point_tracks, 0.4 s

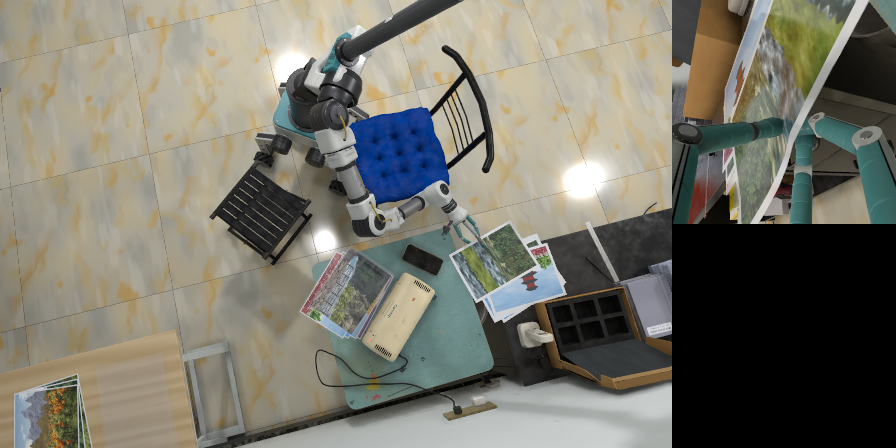R 591 85 1876, 67 72 20, -9 -19 98, 5, tips 0 -5 199, 2 0 199, 16 11 196. Base. Camera 1866, -1 -21 -98
0: (463.2, 222.7, 1.851)
1: (482.6, 244.8, 1.863)
2: (480.1, 243.3, 1.888)
3: (0.000, -0.005, 0.199)
4: (0.002, 0.000, 0.199)
5: (0.016, 0.011, 0.196)
base: (0.000, 0.000, 0.000)

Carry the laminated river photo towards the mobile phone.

0: (460.8, 222.8, 1.846)
1: (483.3, 247.7, 1.823)
2: (472.9, 242.3, 1.919)
3: (0.000, 0.036, 0.177)
4: (-0.045, -0.026, 0.166)
5: (0.043, -0.025, 0.168)
